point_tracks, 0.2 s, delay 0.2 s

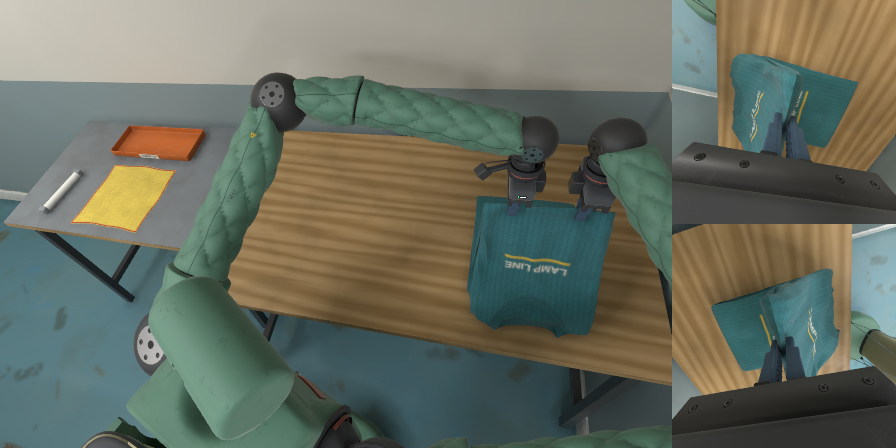R 537 -24 904, 16 59 79, -25 80 -54, 7. L 404 -37 942, 16 59 79, 24 -80 54, 8. Base. Camera 1078, -16 -58 -80
0: (598.7, 175.1, 0.809)
1: (579.3, 207.4, 0.912)
2: (580.2, 217.1, 0.897)
10: (522.4, 171.0, 0.847)
11: (511.7, 202.3, 0.950)
12: (511.6, 211.7, 0.935)
base: (0.000, 0.000, 0.000)

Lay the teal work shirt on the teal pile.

0: (592.0, 172.6, 0.851)
1: (574.1, 204.6, 0.953)
2: (574.9, 213.0, 0.939)
10: (519.7, 168.4, 0.888)
11: (509.7, 199.6, 0.989)
12: (509.6, 207.8, 0.975)
base: (0.000, 0.000, -0.001)
